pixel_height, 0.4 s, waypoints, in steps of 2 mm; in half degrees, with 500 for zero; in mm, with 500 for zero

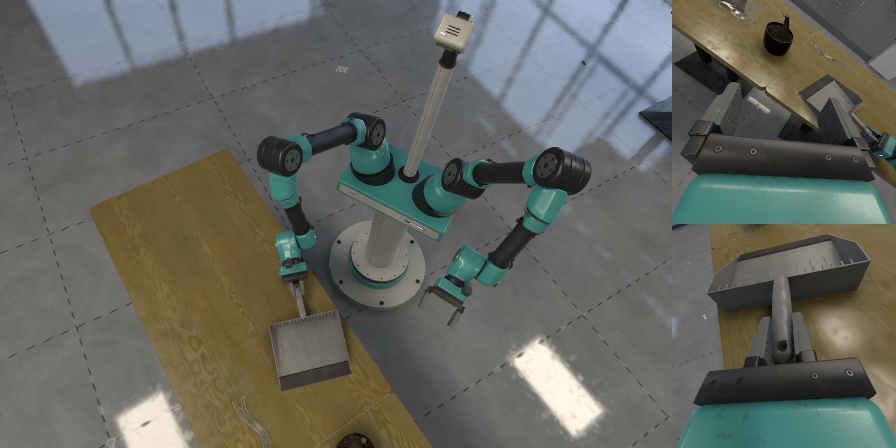R -29 1540 614, 24 26 -94, -97 0 -25, 22. L 399 1312 469, -51 35 -79, -86 -16 48, 94. Camera 1583, 6 86 51, 100 -7 0

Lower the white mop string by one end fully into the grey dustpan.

R297292026500500500478
